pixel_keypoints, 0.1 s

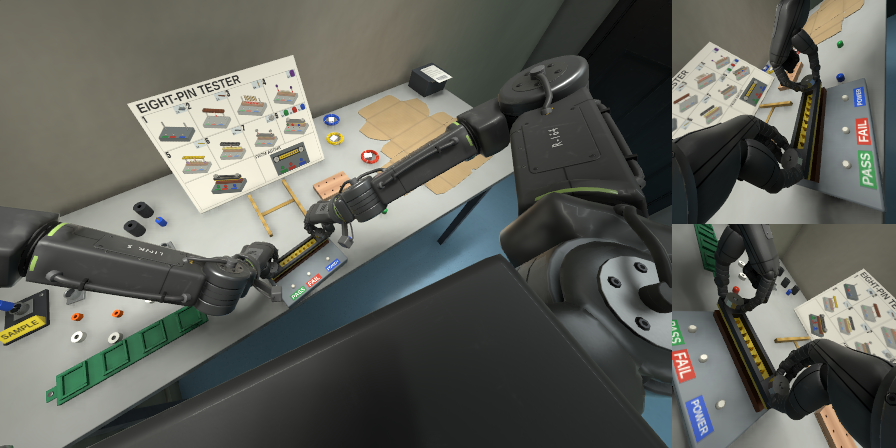R -41 22 628, 0 51 86, -93 -32 19, 19, tips 13 23 104, 20 54 105, 5 54 105, -8 36 47, -18 35 43. L -155 103 577, -1 51 86, -11 85 -51, 20, tips 17 -23 104, 19 -58 106, 4 -52 105, -9 -36 47, -18 -35 43. Base. Camera 1436, 0 -51 -86

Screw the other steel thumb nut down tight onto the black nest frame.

R480472506487515507479509502t503526490i498489497m499489496r500500499l501499501 L421530499432577496437550502t500502500i500498500m500499500r500501500l500500500
